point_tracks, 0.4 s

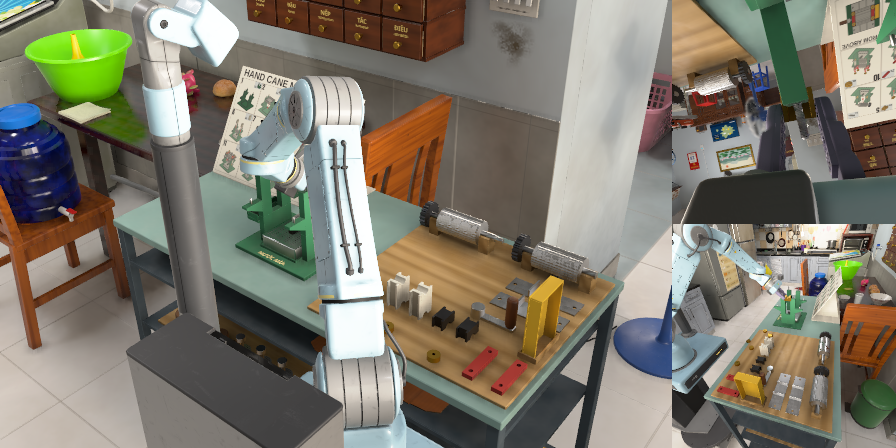R -51 -79 1602, 46 27 84, -75 -39 54, 25. Base. Camera 955, -3 -86 -52
0: (281.3, 166.6, 1.501)
1: (318.7, 189.4, 1.590)
2: (303.3, 181.7, 1.614)
base: (0.000, 0.000, 0.000)

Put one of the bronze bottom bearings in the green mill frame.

0: (280.2, 183.7, 1.525)
1: (315.1, 203.3, 1.617)
2: (308.2, 200.4, 1.629)
